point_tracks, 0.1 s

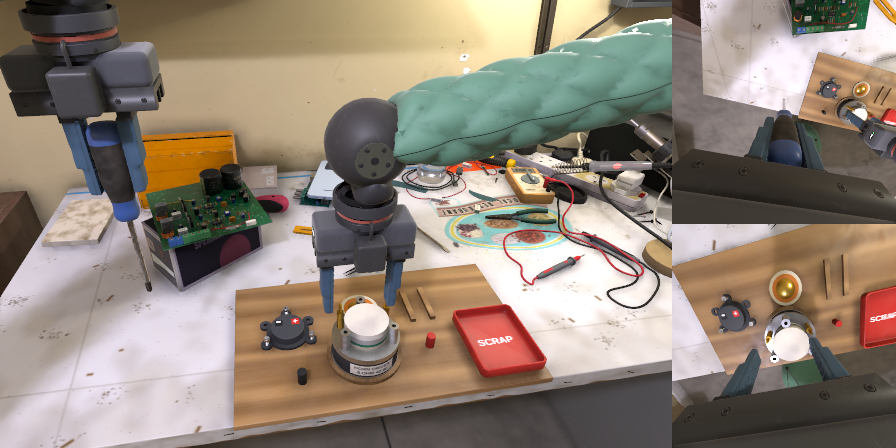R 29 92 565, -1 83 56, 98 -9 15, 68. L -213 -44 439, -1 83 55, 98 -9 15, 29. Camera 1261, 1 -83 -56
0: (362.8, 216.4, 0.499)
1: (323.6, 300.5, 0.559)
2: (392.2, 292.8, 0.572)
10: (79.4, 48.4, 0.372)
11: (142.9, 175.7, 0.443)
12: (89.8, 179.3, 0.435)

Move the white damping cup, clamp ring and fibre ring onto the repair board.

0: (370.6, 218.4, 0.496)
1: (330.9, 303.0, 0.556)
2: (399.6, 294.9, 0.569)
10: (78.2, 48.7, 0.373)
11: (126.6, 176.9, 0.441)
12: (104.8, 178.4, 0.438)
